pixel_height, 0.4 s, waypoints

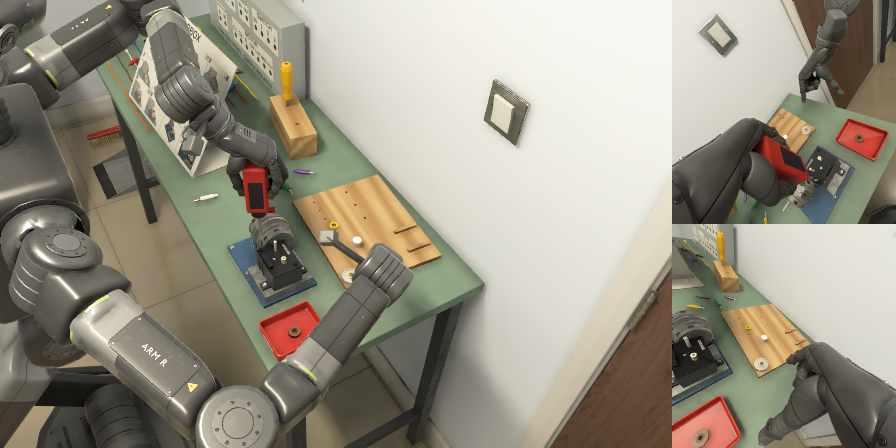R 67 862 679, -30 94 17, 49 0 87, 70, tips 15 -12 123, 15 102 125, 6 44 74, -10 40 66, -21 39 60. L -124 746 793, 0 100 -4, -100 -1 -8, 36, tips 11 -20 124, 21 -70 125, 4 -71 125, -13 -69 122, -27 -67 109. Base. Camera 992, 2 72 69, 100 -3 0

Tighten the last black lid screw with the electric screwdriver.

R360281131501500501499t500501500i500503499m500500500r500499500l500501499 L255192240501498499485t501461486i500520494m501512496r501508498l500500500 B500499500
